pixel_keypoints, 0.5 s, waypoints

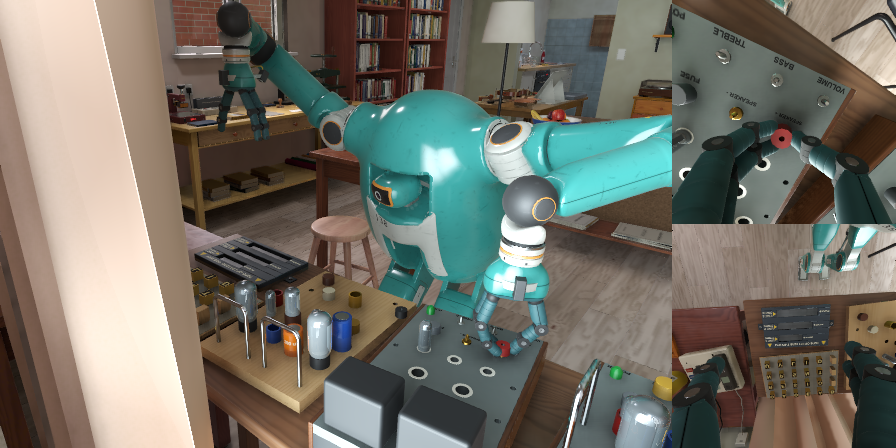R -220 -218 1114, -1 93 36, 75 24 -61, 126, tips 0 -75 146, 12 74 147, -12 74 147. L 262 187 748, -2 93 36, 97 10 -20, 11, tips 0 14 144, 12 -15 146, -12 -12 146. Base. Camera 520, 1 -93 -36

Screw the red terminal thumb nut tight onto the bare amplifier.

R401277500 L678574500673680499660674502t500469481i500525488m500524488 B500500500
